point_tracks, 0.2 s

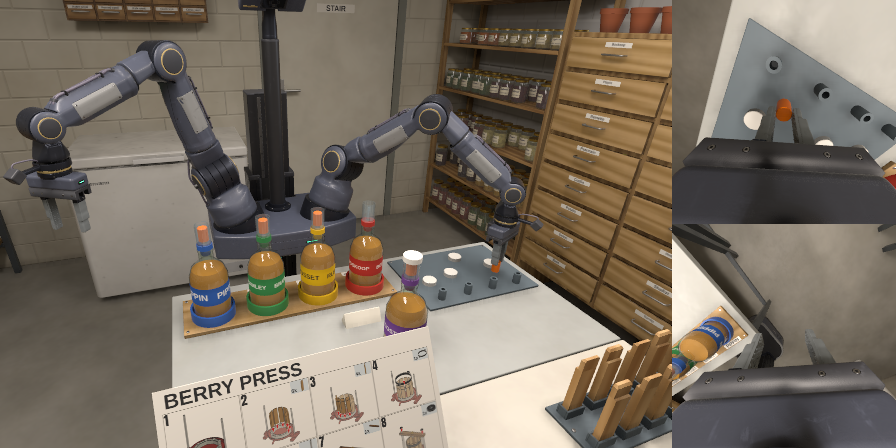R -601 1 929, -2 90 44, -99 -9 14, 60. L 496 108 1260, -2 90 43, -73 28 -62, 23. Base. Camera 1447, 2 -90 -43
0: (54.9, 173.2, 0.876)
1: (85.8, 225.2, 0.923)
2: (54.0, 222.0, 0.934)
10: (504.0, 222.8, 1.208)
11: (493.1, 260.5, 1.246)
12: (499.9, 255.7, 1.273)
base: (0.000, 0.000, 0.000)

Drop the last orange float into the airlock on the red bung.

0: (54.8, 173.2, 0.876)
1: (85.7, 225.2, 0.923)
2: (54.0, 222.1, 0.934)
10: (497.7, 212.0, 1.189)
11: (486.8, 250.4, 1.228)
12: (493.6, 246.2, 1.253)
